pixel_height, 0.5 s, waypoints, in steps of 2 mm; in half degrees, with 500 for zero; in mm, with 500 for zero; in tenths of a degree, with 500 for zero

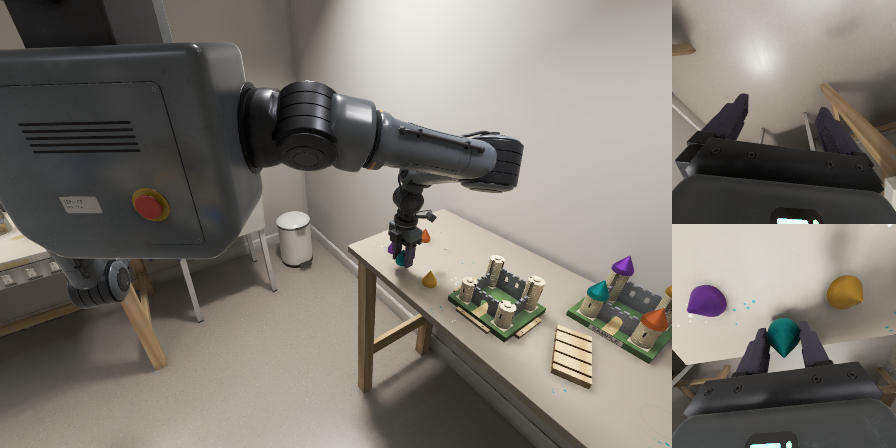R 190 605 800, 0 100 0, 53 0 -85, 43. L -618 639 893, 0 100 0, -100 0 5, 94. Base. Camera 1515, -2 51 86, 100 3 0

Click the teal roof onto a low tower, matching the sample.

R455263487500500500490 L164256438 B500500500
